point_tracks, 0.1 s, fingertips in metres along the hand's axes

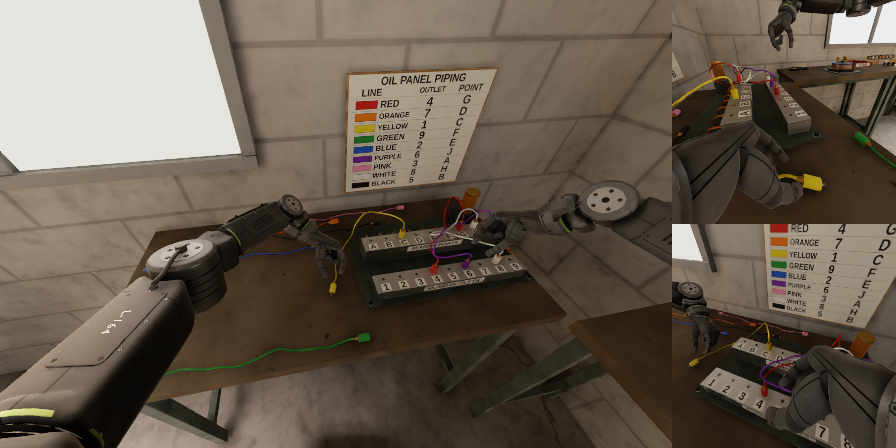R 323 47 533, -53 76 37, -19 -53 82, 17, tips 13 18 104, 13 60 106, 5 36 62, -8 34 55, -18 32 50. L -8 127 649, 14 99 8, -97 15 -17, 17, tips 13 -19 105, 13 -60 105, 5 -36 62, -8 -34 55, -18 -33 50. Base. Head 0 42. Camera 571, 0 -74 -67
0: (527.6, 200.8, 0.488)
1: (488.4, 249.6, 0.517)
2: (476.7, 239.4, 0.548)
3 thumb: (0.013, 0.018, 0.104)
4 index: (0.013, 0.060, 0.106)
5 middle: (0.005, 0.036, 0.062)
6 ring: (-0.008, 0.034, 0.055)
7 little: (-0.018, 0.032, 0.050)
10: (325.5, 226.2, 0.640)
11: (325.3, 271.8, 0.646)
12: (338.7, 269.2, 0.652)
13 thumb: (0.013, -0.019, 0.105)
14 index: (0.013, -0.060, 0.105)
15 middle: (0.005, -0.036, 0.062)
16 ring: (-0.008, -0.034, 0.055)
17 little: (-0.018, -0.033, 0.050)
base: (0.000, 0.000, 0.000)
head: (0.001, 0.733)

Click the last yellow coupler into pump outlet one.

0: (527.6, 200.7, 0.488)
1: (488.4, 249.6, 0.517)
2: (476.6, 239.3, 0.548)
10: (324.9, 223.8, 0.640)
11: (323.7, 269.5, 0.646)
12: (337.2, 267.3, 0.651)
13 thumb: (0.012, -0.019, 0.105)
14 index: (0.012, -0.060, 0.105)
15 middle: (0.005, -0.037, 0.061)
